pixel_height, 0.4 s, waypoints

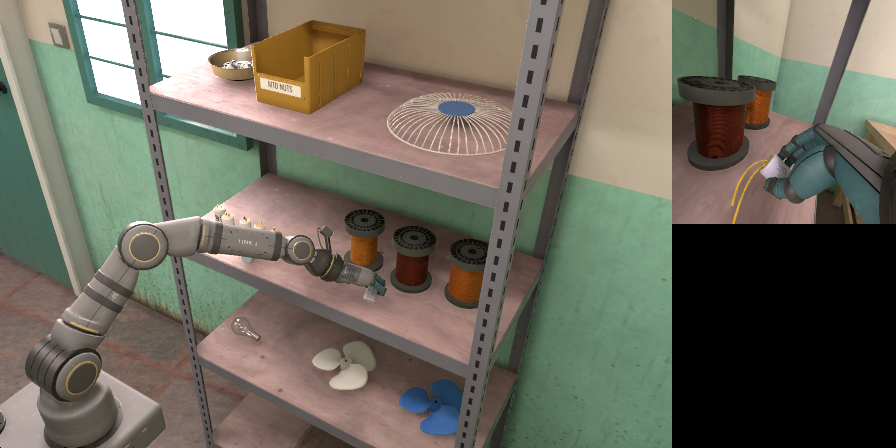R 85 884 1067, 40 81 43, 84 -14 -52, 21, tips 13 23 104, 17 56 105, 3 56 105. Camera 937, 0 55 83, 100 0 0

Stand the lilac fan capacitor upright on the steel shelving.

R367282057537507479485t502519494i500487496m500493498
